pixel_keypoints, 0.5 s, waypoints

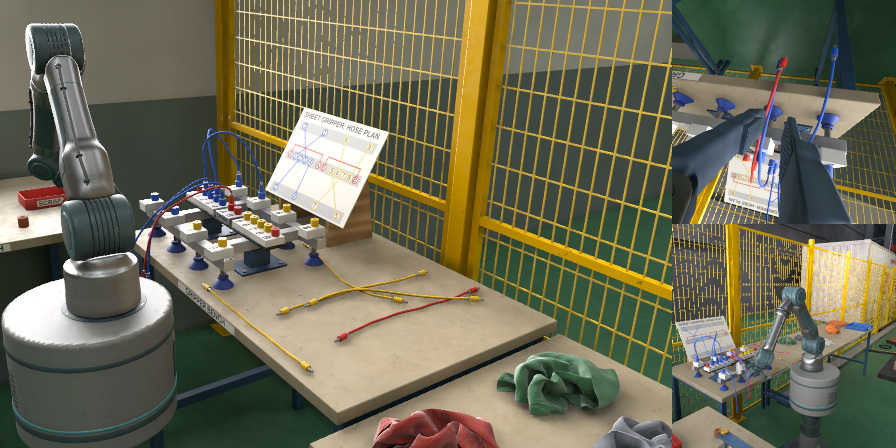R -588 -11 1855, 62 60 50, -37 -34 87, 24. Base. Camera 1599, 4 -94 -34

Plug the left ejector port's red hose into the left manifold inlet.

R257494514290541514287533513 B500500500
